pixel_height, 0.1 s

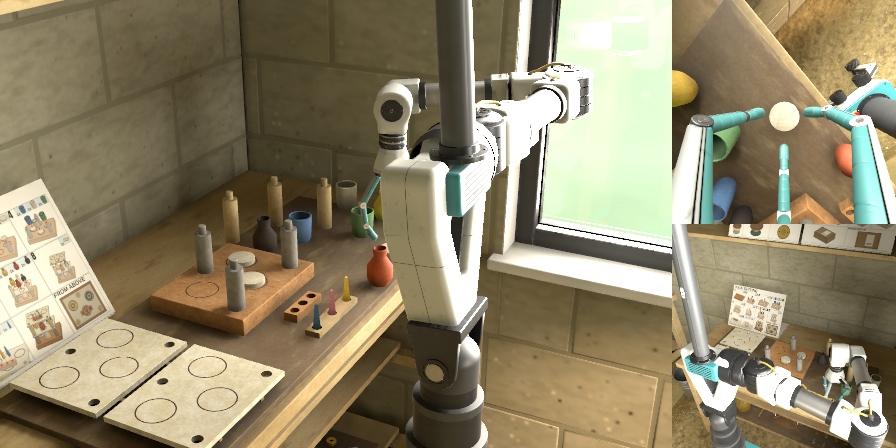R 111 825 1778, 0 100 0, -18 0 -98, 68, tips 0 -40 199, 35 20 199, -35 20 199. Base. Camera 887, -1 41 91, 100 2 0

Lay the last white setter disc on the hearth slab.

R391234057500500500501t500500500i500500500m500500500 B500500500
